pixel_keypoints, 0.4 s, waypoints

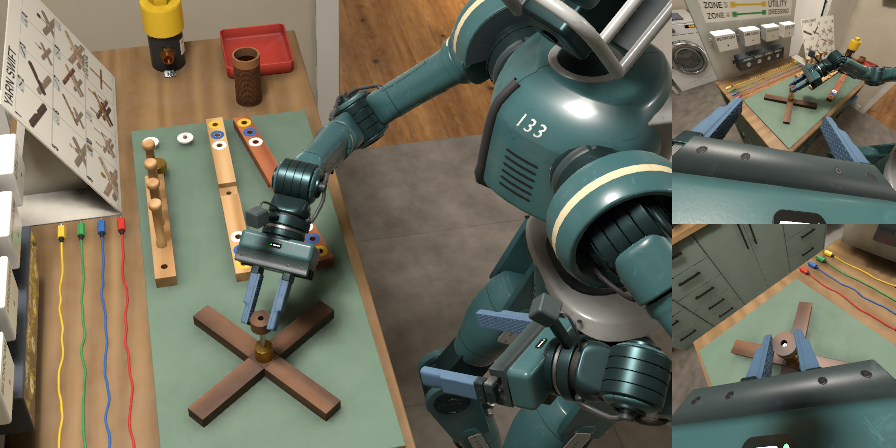R -109 137 1463, -25 96 -15, -95 -21 24, 29. L 142 140 1149, -76 -7 65, 60 -46 65, 110. Base. Camera 1221, 0 -73 -69

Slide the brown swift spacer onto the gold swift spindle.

R446525502438649503411638502
